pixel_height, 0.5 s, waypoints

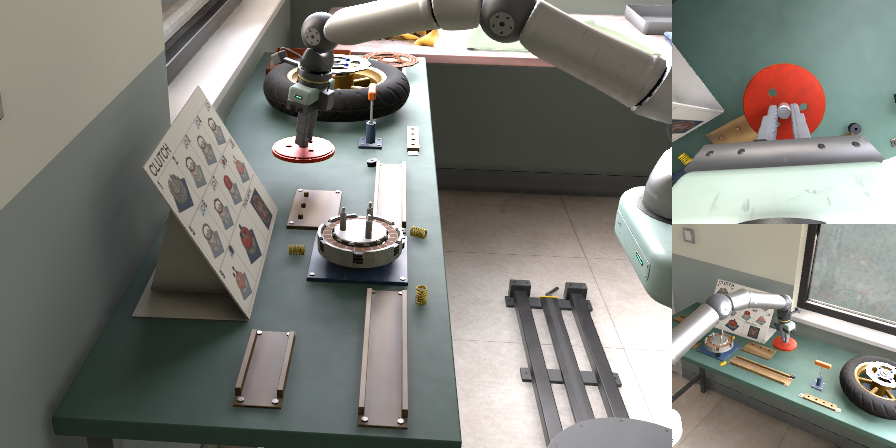R -56 595 1604, -15 98 9, 45 -1 89, 19. Base. Camera 700, 1 44 90, 100 -2 0

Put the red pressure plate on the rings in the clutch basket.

R332149145500509500492 B500500500
